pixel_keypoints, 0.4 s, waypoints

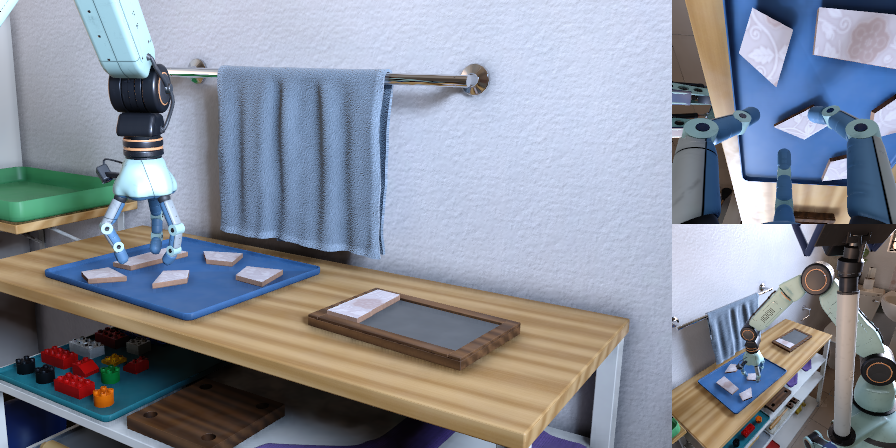R -292 43 1192, -1 97 23, 88 -10 46, 63, tips 0 -39 146, 34 20 147, -34 20 146. Base. Camera 369, 1 -97 -22

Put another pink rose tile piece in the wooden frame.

R257421522234533535289531510t500500501i500500500m500500500 B500500500
